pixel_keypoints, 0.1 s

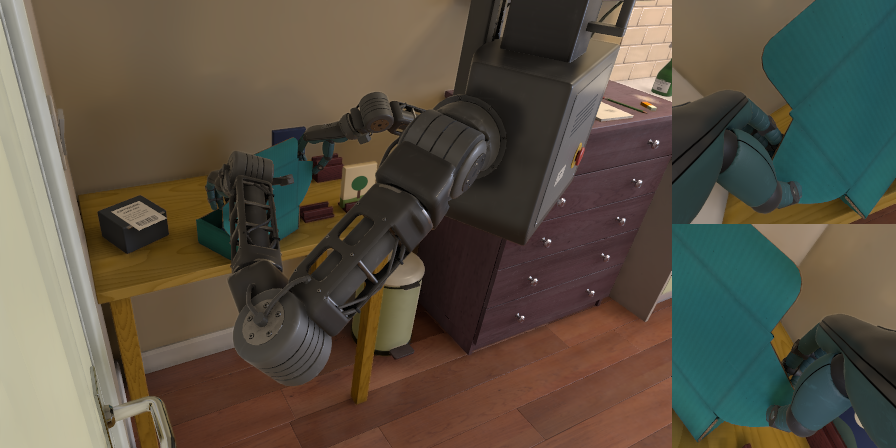R -69 -146 1311, -33 76 56, -92 -39 -2, 22, tips 15 29 124, 21 66 125, 4 66 125, -13 66 122. L -229 -31 1113, -20 68 70, 47 70 -54, 22, tips 15 -29 124, 21 -66 125, 4 -67 125, -12 -66 122. Base. Camera 752, 7 -84 -53

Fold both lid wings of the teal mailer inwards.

R487352500479416500466409500t500503500i500497500m500498500r500495500 L397414500396485501390468498t500497499i500502500m500501500r500504500 B500500500
